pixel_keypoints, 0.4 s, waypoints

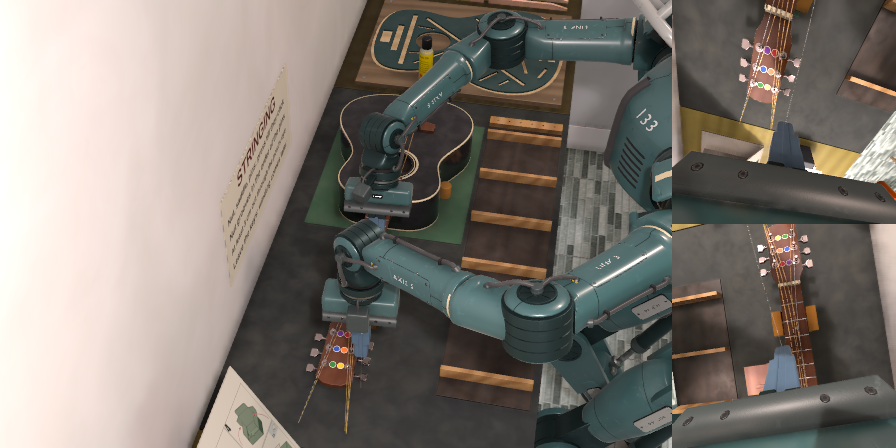R 68 43 1779, -4 92 39, -99 -10 13, 0. L 39 191 1594, 2 77 64, 99 8 -13, 0. Base. Camera 2086, -2 -73 -69

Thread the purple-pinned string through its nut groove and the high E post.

R543434496547520509533517511 L521583512529661516516658516 B500500500
